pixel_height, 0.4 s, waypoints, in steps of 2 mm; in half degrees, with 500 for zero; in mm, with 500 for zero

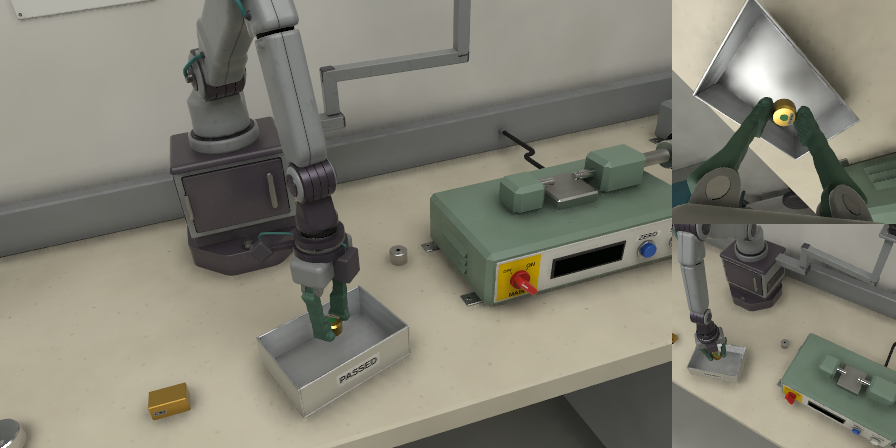R -58 492 550, 0 100 0, 46 0 89, 28. Camera 1427, -5 52 85, 99 10 0

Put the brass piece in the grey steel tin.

R333341447501500499472
